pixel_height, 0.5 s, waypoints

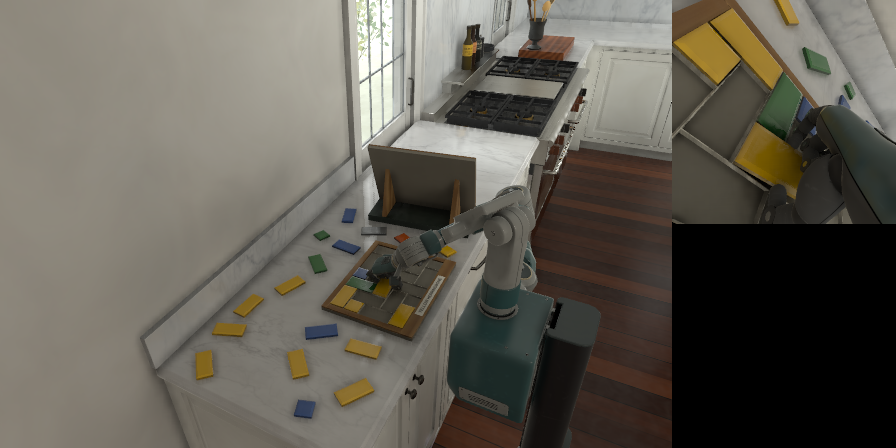R 92 1089 1262, 13 97 21, -86 0 51, 26, tips 16 19 107, 16 75 108, 6 45 63, -10 42 56, -22 42 51. Base. Camera 1110, -4 55 83, 100 6 0

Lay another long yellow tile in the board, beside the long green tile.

R385284023500500500502t499499500i500502500m500500500r500499500l500500500 B500500500
